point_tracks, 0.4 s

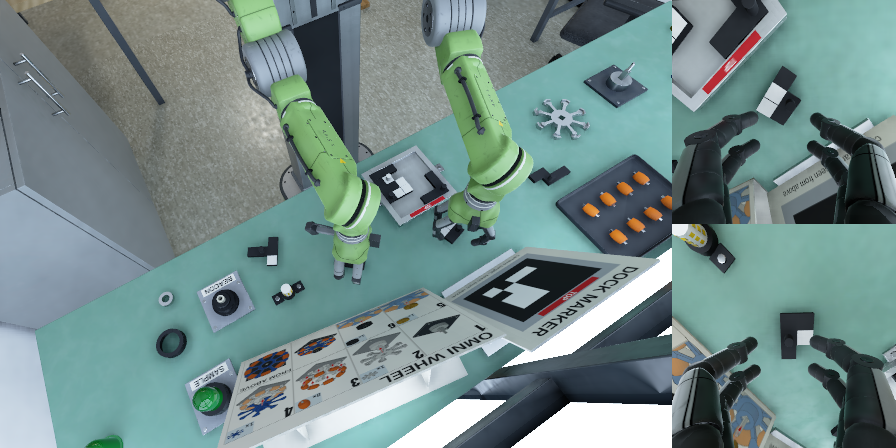R 37 76 780, 5 43 90, 21 -89 42, 58, tips 18 -37 147, 18 37 147, -18 37 147, -18 -37 147. L 273 17 795, 5 44 90, 98 16 -13, 57, tips 18 37 147, 18 -37 147, -18 -37 147, -18 37 147. Base. Camera 1589, -5 -43 -90
0: (351.3, 235.6, 0.672)
1: (348.4, 274.5, 0.764)
2: (355.1, 241.6, 0.796)
3: (0.018, -0.037, 0.147)
4: (0.018, 0.037, 0.147)
5: (-0.018, 0.037, 0.147)
6: (-0.018, -0.037, 0.147)
10: (473.6, 204.3, 0.688)
11: (475.5, 233.3, 0.790)
12: (439.9, 227.6, 0.800)
13: (0.018, 0.037, 0.147)
14: (0.018, -0.037, 0.147)
15: (-0.018, -0.037, 0.147)
16: (-0.018, 0.037, 0.147)
base: (0.000, 0.000, 0.000)

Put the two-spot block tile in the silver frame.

0: (351.3, 235.6, 0.672)
1: (348.3, 274.7, 0.764)
2: (355.1, 241.5, 0.796)
3: (0.018, -0.036, 0.147)
5: (-0.018, 0.037, 0.146)
10: (474.2, 207.3, 0.707)
11: (470.1, 234.2, 0.811)
12: (446.4, 230.4, 0.818)
13: (0.018, 0.022, 0.147)
14: (0.018, -0.024, 0.147)
15: (-0.018, -0.023, 0.147)
16: (-0.018, 0.023, 0.147)
